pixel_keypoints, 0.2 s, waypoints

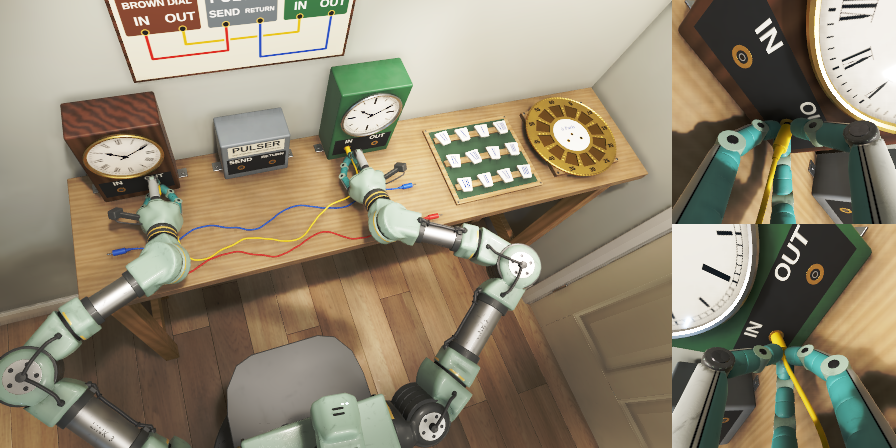R 38 -163 1147, -34 -68 64, -3 69 72, 0, tips 0 -10 142, 3 7 146, -5 4 146. L -406 -81 1038, -32 -67 67, 2 -72 -70, 9, tips 0 16 140, 6 -9 148, -8 -7 147. Base. Camera 995, 14 -43 -89

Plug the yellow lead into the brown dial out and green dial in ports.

R531443506513392505513406509t500510495i482484484m520486484 L324496502320434500324452504t500511504i500503499m501502499 B500500500
